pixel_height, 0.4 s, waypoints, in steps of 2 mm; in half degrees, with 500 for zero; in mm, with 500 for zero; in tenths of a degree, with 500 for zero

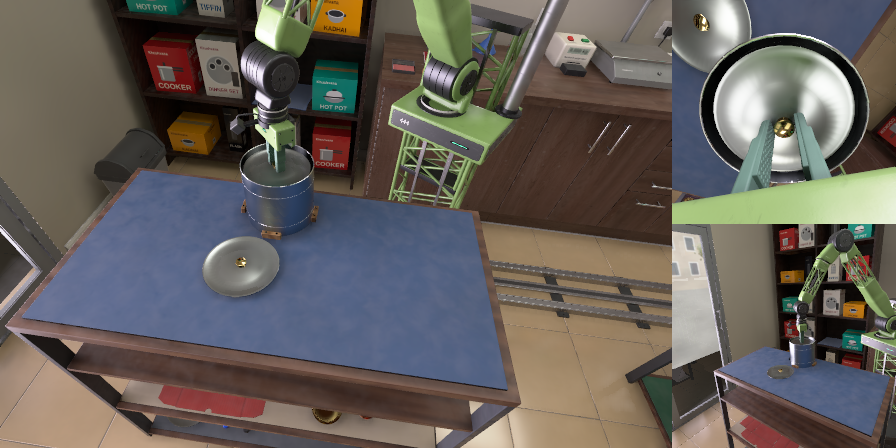R -113 546 703, 0 100 0, -57 0 82, 26. Base. Camera 1610, 4 72 69, 100 -6 0

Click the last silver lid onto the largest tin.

R273159546 B500500500
